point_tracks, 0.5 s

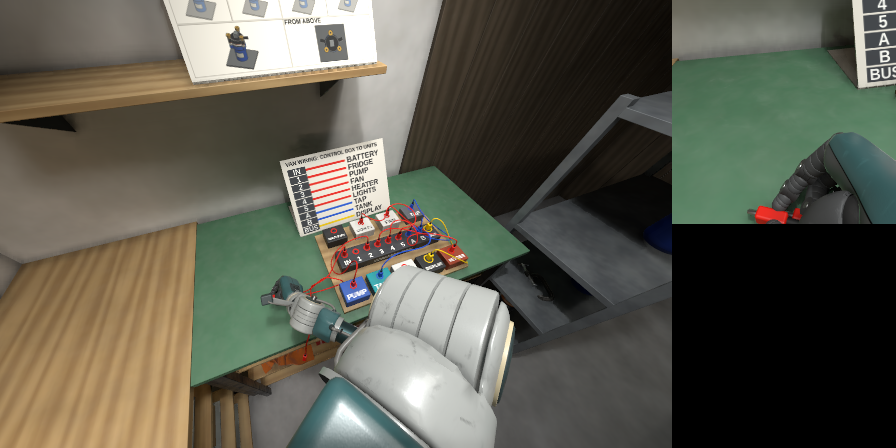R -204 232 724, -64 50 59, 1 -76 65, 0, tips 15 36 123, 17 57 124, 6 43 72, -9 40 64, -21 39 57. Base. Head -54 49. Camera 1521, 0 -65 -76
0: (291.4, 282.2, 0.654)
1: (271.3, 297.9, 0.718)
2: (272.5, 291.9, 0.731)
3: (0.015, 0.036, 0.123)
4: (0.017, 0.057, 0.124)
5: (0.006, 0.043, 0.072)
6: (-0.009, 0.040, 0.064)
7: (-0.021, 0.039, 0.057)
base: (0.000, 0.000, 0.000)
head: (-0.935, 0.856)

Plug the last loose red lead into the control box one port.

0: (289.9, 278.0, 0.634)
1: (269.4, 294.5, 0.698)
2: (270.7, 288.4, 0.711)
3: (0.017, 0.055, 0.117)
4: (0.019, 0.038, 0.117)
5: (0.006, 0.044, 0.066)
6: (-0.010, 0.040, 0.059)
7: (-0.021, 0.040, 0.054)
